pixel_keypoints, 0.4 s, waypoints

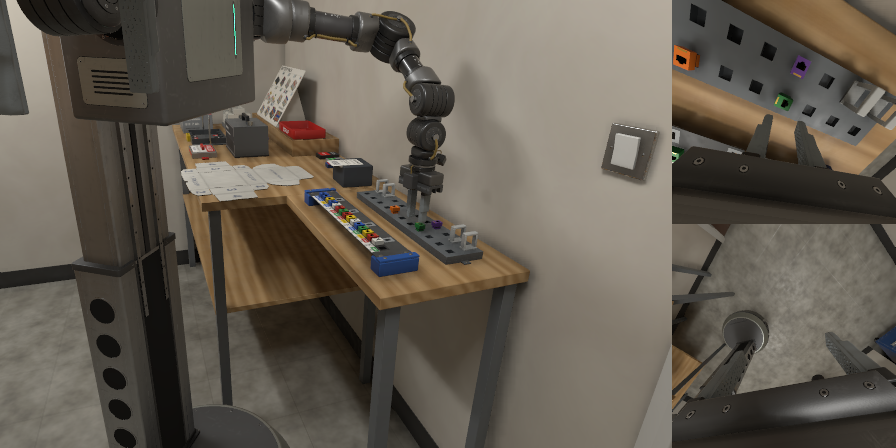R -161 -91 297, -3 93 37, -24 35 -91, 110. L 207 -23 1184, -4 93 37, 55 33 -77, 32. Base. Camera 479, 3 -93 -37

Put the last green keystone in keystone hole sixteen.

R214073501 L588419517589491514578481517 B501500500
